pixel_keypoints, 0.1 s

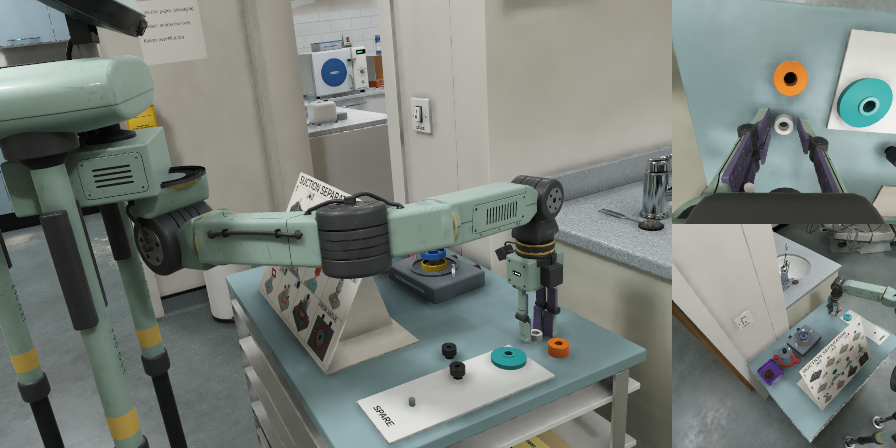R 357 187 982, 12 94 31, -88 24 -41, 35. Base. Camera 547, -12 -94 -32

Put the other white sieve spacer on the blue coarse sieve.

R696563500704650495690658505 B500500500
